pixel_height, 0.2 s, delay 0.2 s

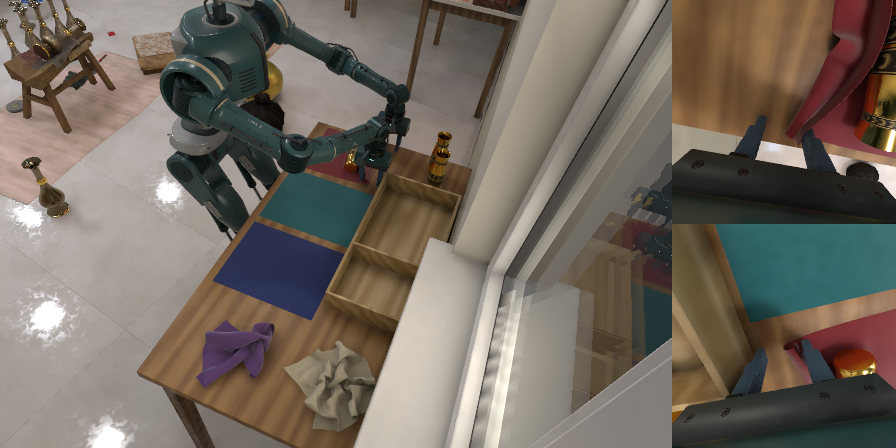R 183 1083 1130, 1 100 -1, -92 2 38, 48. L 260 1083 1311, 1 100 -1, -92 2 39, 48. Base. Camera 1102, 5 76 65, 100 -6 0

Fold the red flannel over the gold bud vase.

R369177026 L388143027 B500500500
